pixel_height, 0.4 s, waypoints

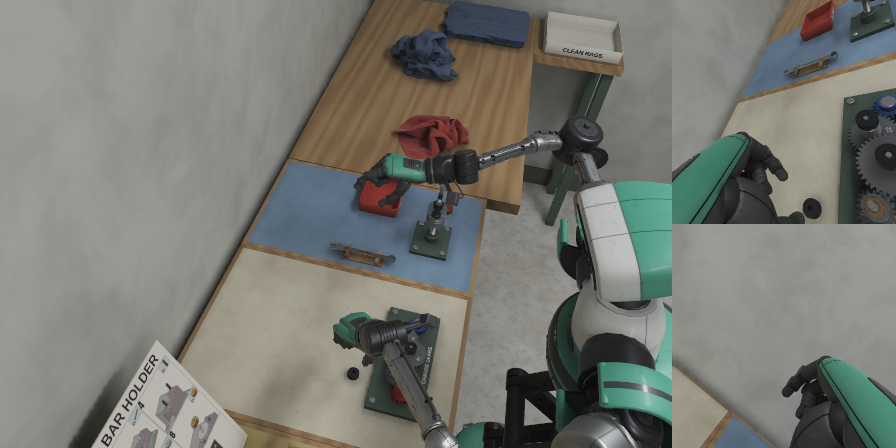R 117 911 1046, -61 79 7, -79 -61 8, 39, tips 15 9 124, 16 84 126, 6 43 74, -10 40 66, -22 40 60. L 93 1050 712, 0 100 0, 37 0 -93, 22, tips 15 -21 124, 15 -73 125, 6 -43 74, -10 -41 65, -21 -39 59. Base. Camera 1142, 3 70 72, 100 -4 0

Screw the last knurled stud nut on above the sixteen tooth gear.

R370192231500500500501t500500500m500501499r500500500l500500500 L353371016500475500501t500500500i500501500m500500500r500500500l501500500 B500500500
